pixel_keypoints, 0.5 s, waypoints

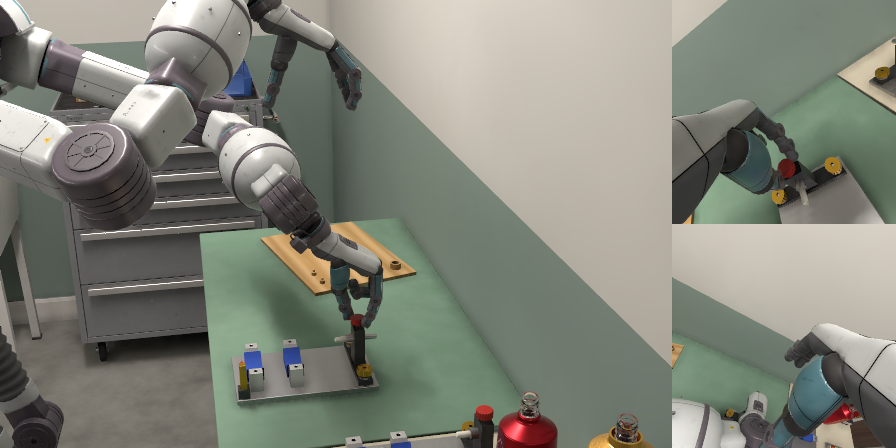R -46 -219 1549, 1 93 37, 100 -2 3, 119, tips 21 -14 152, 30 130 154, 6 130 155. L 39 169 1660, 2 93 37, -98 9 -16, 0, tips 5 -45 153, 39 -72 155, 9 -55 88. Camera 892, -2 -93 -37

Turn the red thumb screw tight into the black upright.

R471208500 L519545501511635500529632501t516512500i485490499m500500500
